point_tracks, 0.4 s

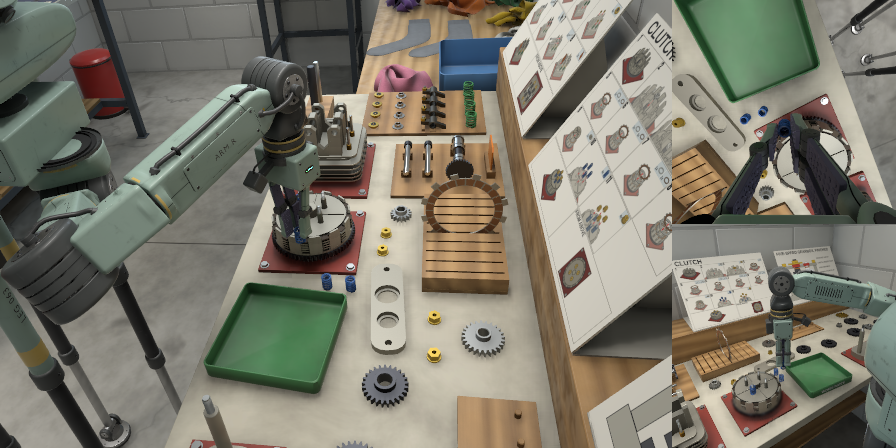R -62 1 937, 9 79 61, -80 -31 52, 16. Base. Camera 691, -9 -79 -61
0: (286.7, 161.2, 0.863)
1: (305.6, 226.7, 0.928)
2: (289.1, 220.0, 0.946)
base: (0.000, 0.000, 0.000)

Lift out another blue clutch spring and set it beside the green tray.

0: (288.4, 204.7, 0.894)
1: (303.7, 262.7, 0.964)
2: (293.1, 260.3, 0.971)
